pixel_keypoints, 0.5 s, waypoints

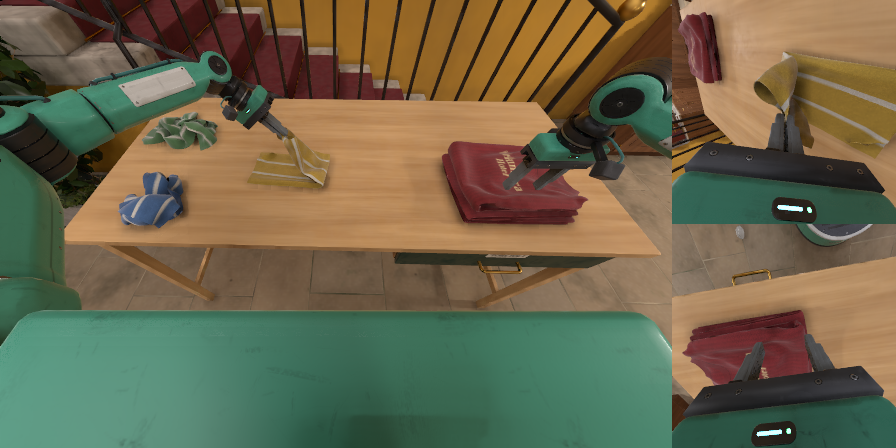R 427 -92 507, 0 47 88, -100 -1 0, 60. L -160 -274 669, 66 42 63, -75 26 61, 3. Base. Head 0 57. Camera 1383, 0 -54 -84

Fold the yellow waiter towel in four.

R736375500 L395343579431382563435374553 E500500
